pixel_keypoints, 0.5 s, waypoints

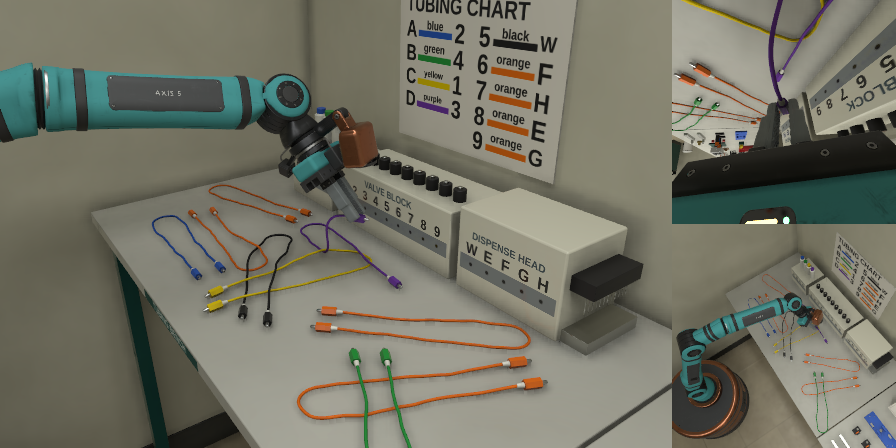R 32 -21 1030, 56 82 7, 45 -37 81, 13. Camera 1384, -3 -91 -42

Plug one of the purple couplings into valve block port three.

R454397533496461590492456579
